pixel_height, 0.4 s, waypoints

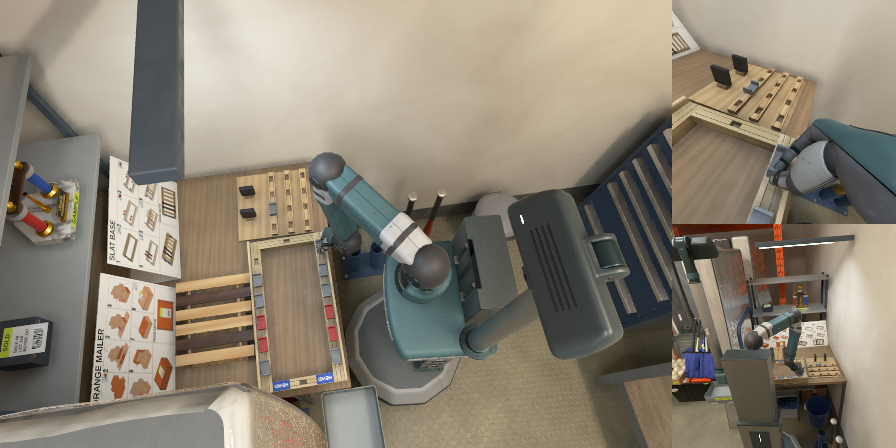R -106 1551 587, -42 86 -28, -6 28 96, 0, tips 15 38 124, 17 54 125, 6 44 67. Base. Camera 1640, -3 91 40, 100 3 0

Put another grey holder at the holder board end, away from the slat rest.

R320248087500500500500t500505499i500495498m500500501 B500500500
